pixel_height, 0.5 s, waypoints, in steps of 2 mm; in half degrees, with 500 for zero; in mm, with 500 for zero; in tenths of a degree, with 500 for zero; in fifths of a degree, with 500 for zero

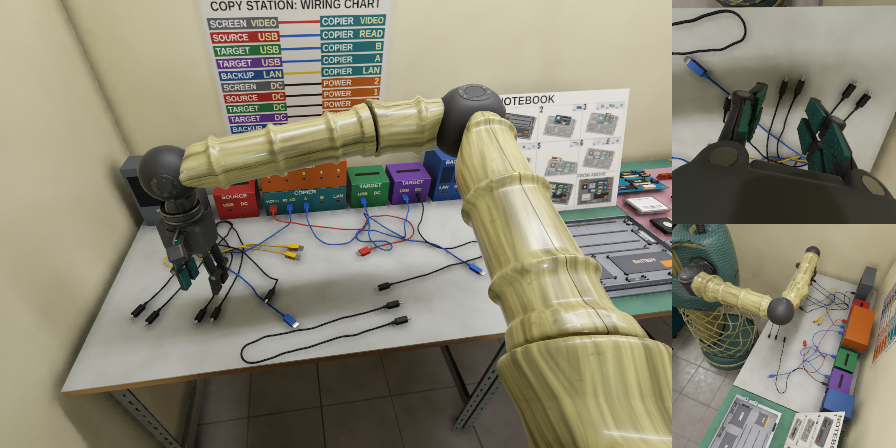R -262 498 427, -1 100 -6, -99 0 17, 52. Base. Head -18 40. Camera 1411, 0 64 77, 100 0 0

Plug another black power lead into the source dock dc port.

R218302409499501500467 B500500500
